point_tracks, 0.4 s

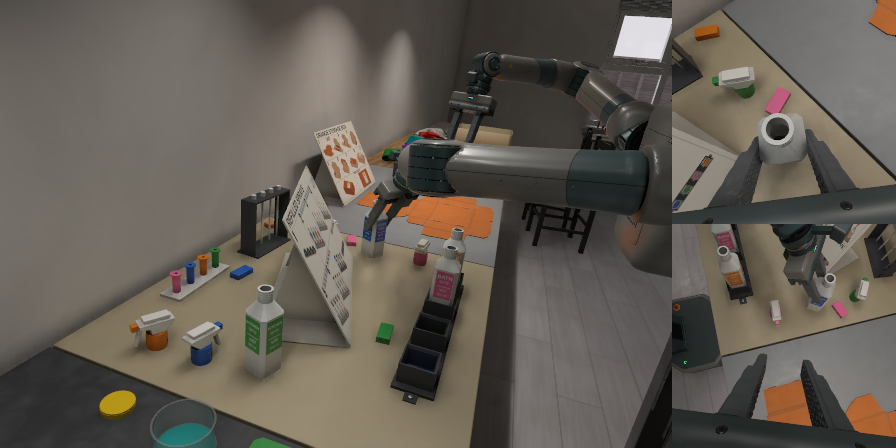R 358 -222 1357, -32 94 9, -72 -31 62, 47. L 119 -1 1328, -37 64 68, 81 -14 57, 54. Base. Camera 563, 9 -93 -36
0: (468.9, 110.0, 1.346)
1: (465.0, 151.1, 1.337)
2: (445.2, 146.5, 1.378)
10: (394.4, 194.9, 1.247)
11: (385.2, 221.0, 1.349)
12: (366.1, 224.6, 1.307)
base: (0.000, 0.000, 0.000)

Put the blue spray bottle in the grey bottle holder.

10: (399.3, 181.3, 1.214)
11: (386.9, 209.2, 1.314)
12: (369.9, 213.0, 1.270)
